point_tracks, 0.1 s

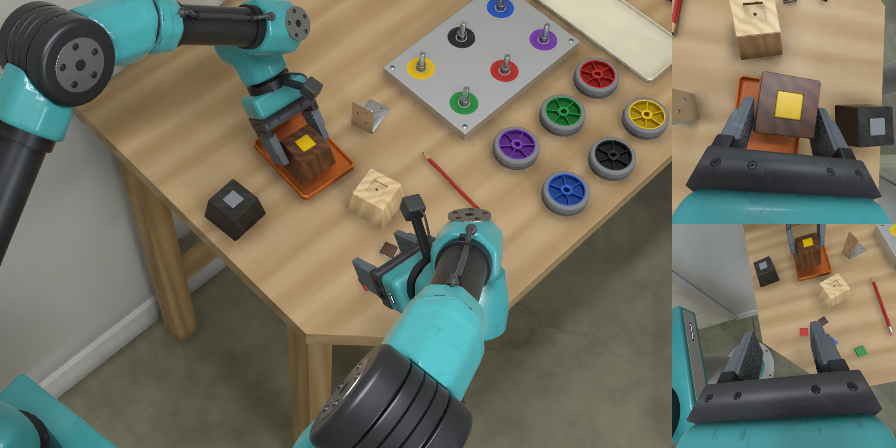R 65 46 1444, -51 -25 83, 79 -51 33, 60. L -58 -125 1704, 40 83 38, -78 53 -33, 68. Camera 1461, 1 -52 -86
0: (436.4, 284.5, 1.345)
1: (360.0, 273.4, 1.431)
2: (406.9, 242.2, 1.457)
10: (265.0, 75.0, 1.659)
11: (275.3, 157.1, 1.689)
12: (319.8, 129.0, 1.718)

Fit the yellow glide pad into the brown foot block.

0: (436.7, 284.3, 1.345)
1: (360.3, 273.3, 1.431)
2: (407.2, 242.1, 1.457)
10: (263.6, 65.9, 1.681)
11: (276.6, 145.5, 1.713)
12: (315.5, 120.9, 1.738)
